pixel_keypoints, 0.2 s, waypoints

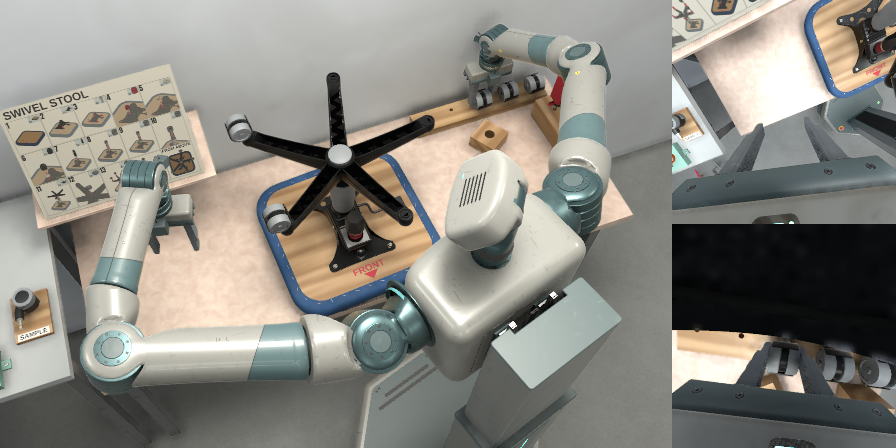R 431 -374 2183, 1 44 90, 94 -30 14, 48. L -344 45 1573, 4 49 87, 100 -8 0, 74. Base. Camera 1784, -4 -49 -87

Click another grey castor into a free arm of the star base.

R649275499633316500650307499 L327489500 B500500500
